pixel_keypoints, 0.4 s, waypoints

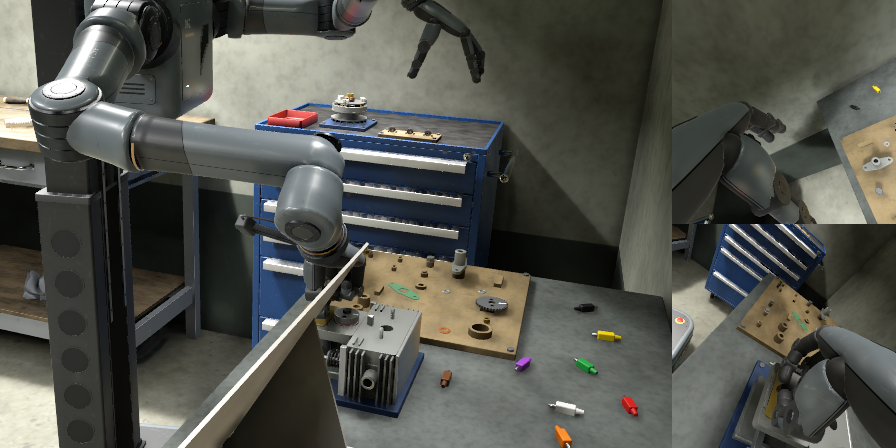R -12 123 1027, -4 93 37, 41 -32 86, 0, tips 17 35 108, 25 58 109, 6 44 74, -13 40 66. L 204 -283 1372, -4 95 32, -99 -7 7, 96, tips 17 13 122, 29 -106 123, 6 -107 125, -18 -107 121. Base. Camera 522, 4 -95 -32

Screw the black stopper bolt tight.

R494512502488634501491624502t501505498i500495498m500500499r500500499 L613176501576272501638277501 B500500500
